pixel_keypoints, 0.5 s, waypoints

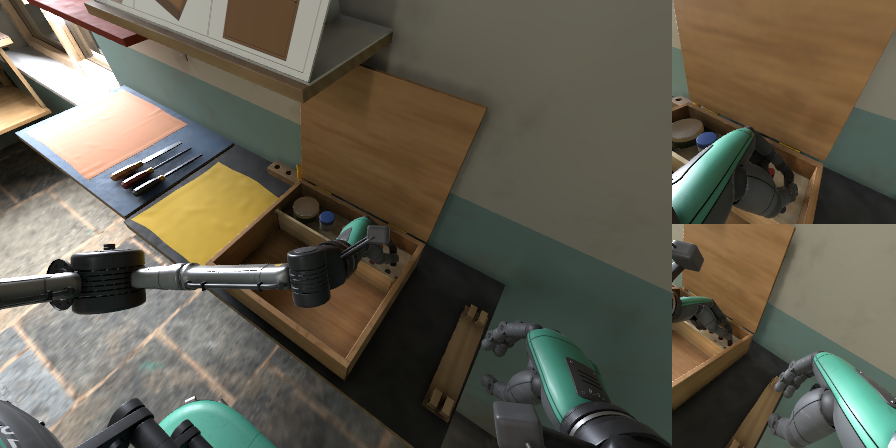R 197 174 396, -20 41 89, 42 -79 45, 26, tips 15 26 124, 24 67 126, 7 67 125, -10 40 66, -21 39 59. L 101 49 583, 70 37 61, 11 79 -60, 3, tips 16 -34 124, 16 -58 125, 7 -45 63, -11 -42 56, -22 -42 51. Base. Camera 566, 3 -62 -78

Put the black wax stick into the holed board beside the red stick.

R739703499652737496659677502t500500500i500500500m500500500r500500500l500500500 L524507513558553529556542523t502489496i501511496m500500500r500500500l501500501 B500500500
